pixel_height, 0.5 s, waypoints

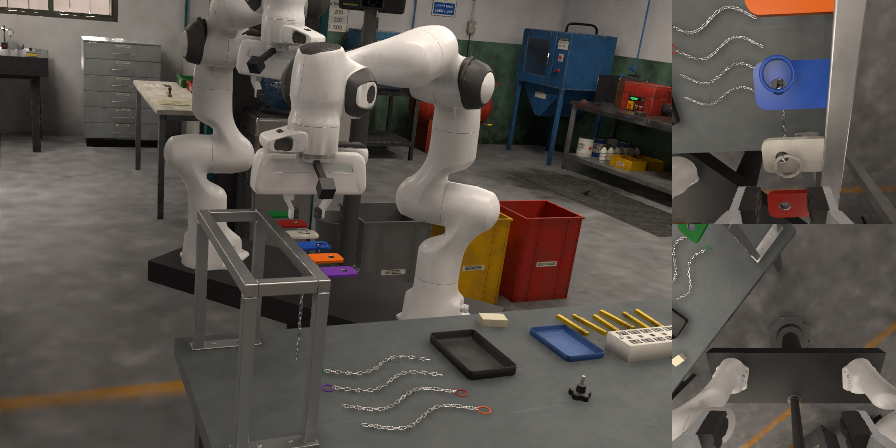R -105 195 1533, 0 100 0, -89 0 46, 80. L -20 350 1207, 0 100 -1, -95 0 -32, 32. Camera 667, 3 29 96, 100 -9 0

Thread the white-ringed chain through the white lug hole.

R278094472 L319175376
